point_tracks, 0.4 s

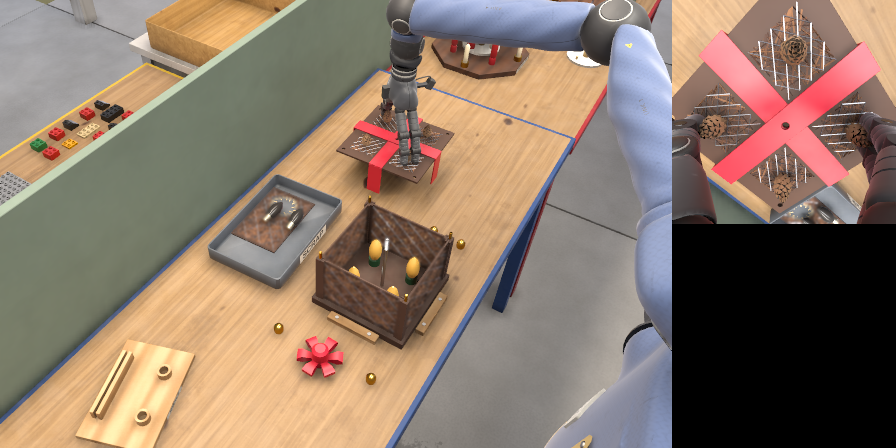R 156 -229 1668, -2 70 72, 25 70 -67, 152, tips 0 -100 171, 15 97 173, -15 100 172. Base. Camera 1161, 2 -70 -72
0: (400.4, 94.6, 1.582)
1: (385.6, 114.2, 1.726)
2: (407.0, 154.9, 1.610)
3: (0.000, -0.100, 0.171)
4: (0.015, 0.097, 0.173)
5: (-0.015, 0.100, 0.172)
base: (0.000, 0.000, 0.000)

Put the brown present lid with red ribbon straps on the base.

0: (403.1, 65.9, 1.524)
1: (387.7, 88.8, 1.668)
2: (410.0, 129.0, 1.552)
3: (0.000, -0.077, 0.180)
4: (0.015, 0.079, 0.180)
5: (-0.015, 0.077, 0.181)
